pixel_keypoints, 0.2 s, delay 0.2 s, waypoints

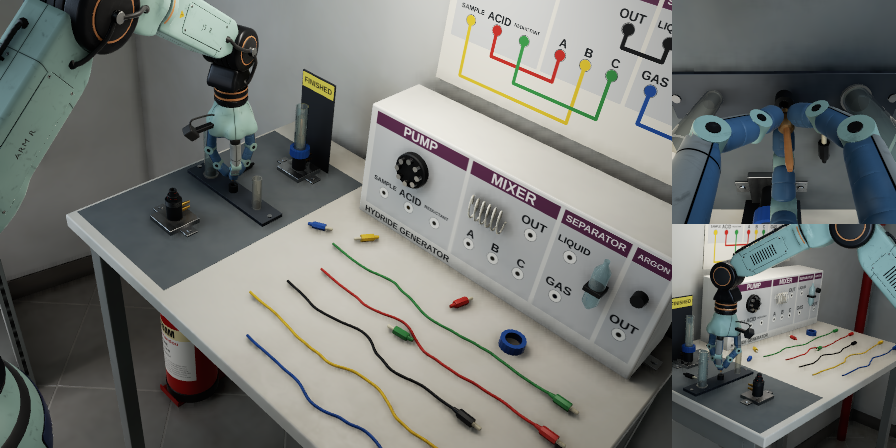R -196 -102 1294, -7 79 61, -26 -61 75, 6, tips 0 -9 146, 10 6 146, -10 6 146. Base. Camera 1641, 8 -79 -61

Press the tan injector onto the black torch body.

R350312421355411422354395429t500520488i475485481m526485481
